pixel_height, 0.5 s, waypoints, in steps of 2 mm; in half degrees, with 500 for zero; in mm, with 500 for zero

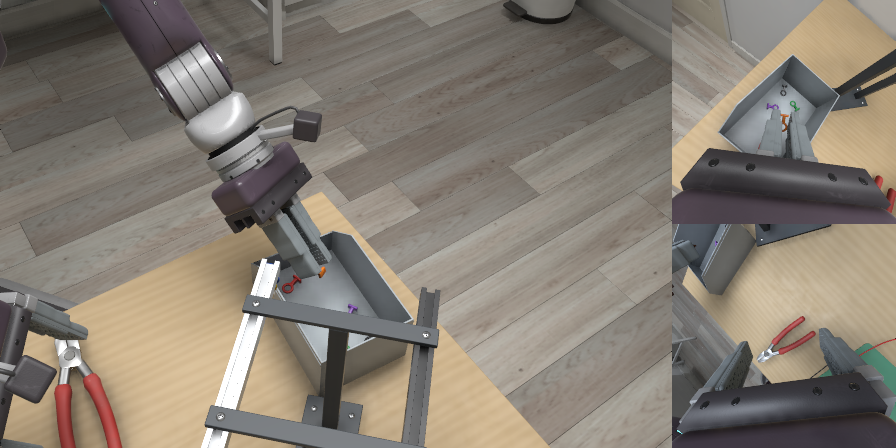R -214 547 269, 32 91 26, -4 29 -96, 94. L 1 596 454, 55 70 -45, -50 -15 -85, 12. Camera 1481, 4 76 65, 100 -5 0

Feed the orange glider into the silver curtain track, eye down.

R053391467500500500500 L292242476420553454491
